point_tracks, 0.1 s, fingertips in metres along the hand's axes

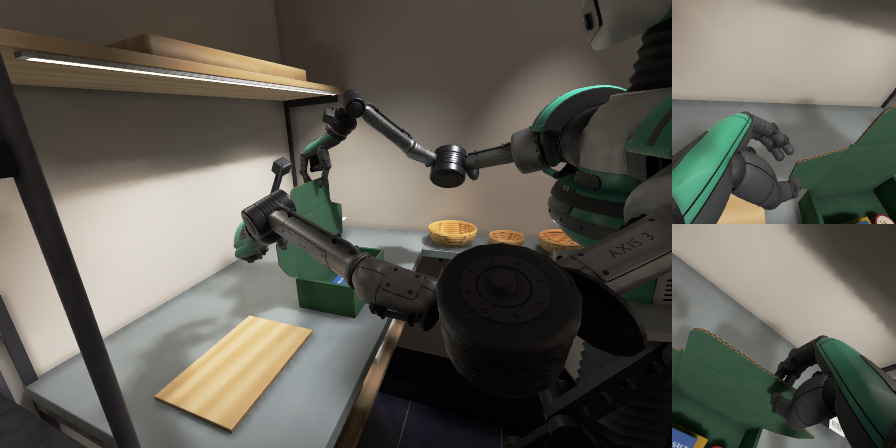R -52 -109 843, 4 95 32, -91 -9 40, 13, tips 16 35 123, 23 62 125, 6 63 124, -10 40 65, -21 39 59. L -136 45 677, 30 40 86, 94 3 -35, 28, tips 15 -25 125, 24 -68 126, 7 -68 126, -10 -40 66, -22 -40 59. Base. Camera 441, -8 -95 -30
0: (312.9, 136.2, 0.805)
1: (321.3, 182.6, 0.836)
2: (310.5, 182.1, 0.849)
3 thumb: (0.016, 0.035, 0.123)
4 index: (0.023, 0.062, 0.125)
5 middle: (0.006, 0.063, 0.124)
6 ring: (-0.010, 0.040, 0.065)
7 little: (-0.021, 0.039, 0.059)
10: (240.9, 221.5, 0.574)
11: (282.0, 244.6, 0.669)
12: (262.7, 243.3, 0.686)
13 thumb: (0.015, -0.025, 0.125)
14 index: (0.024, -0.068, 0.126)
15 middle: (0.007, -0.068, 0.126)
16 ring: (-0.010, -0.040, 0.066)
17 little: (-0.022, -0.040, 0.059)
base: (0.000, 0.000, 0.000)

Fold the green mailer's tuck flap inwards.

0: (313.0, 136.1, 0.804)
1: (322.5, 182.7, 0.834)
2: (309.5, 182.0, 0.850)
3 thumb: (0.015, 0.029, 0.124)
4 index: (0.024, 0.064, 0.126)
5 middle: (0.006, 0.064, 0.125)
6 ring: (-0.010, 0.039, 0.066)
7 little: (-0.021, 0.039, 0.060)
10: (240.9, 221.5, 0.573)
11: (280.1, 244.4, 0.670)
12: (264.5, 243.4, 0.684)
13 thumb: (0.015, -0.029, 0.123)
14 index: (0.023, -0.065, 0.125)
15 middle: (0.007, -0.065, 0.124)
17 little: (-0.021, -0.040, 0.059)
